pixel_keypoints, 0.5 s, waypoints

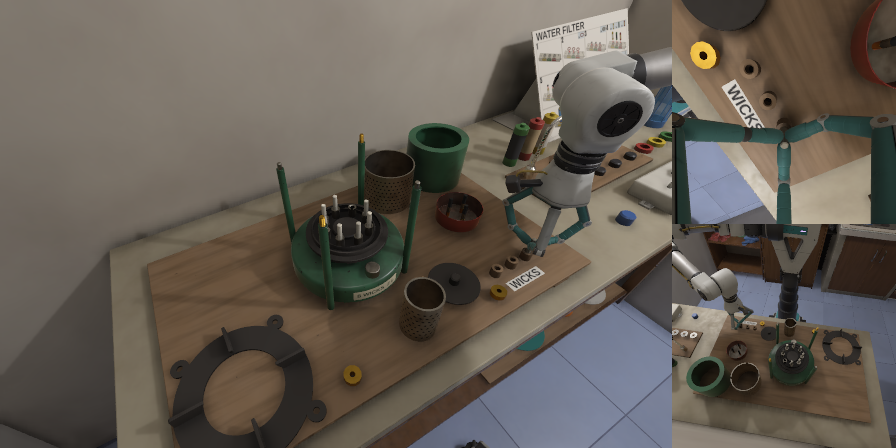R 367 57 635, 4 73 69, 49 -62 62, 3, tips 0 -7 166, 7 4 166, -8 4 166. Camera 1322, -5 -72 -69

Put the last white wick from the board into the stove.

R716462483691539488691530483t500506497i491495495m508495495
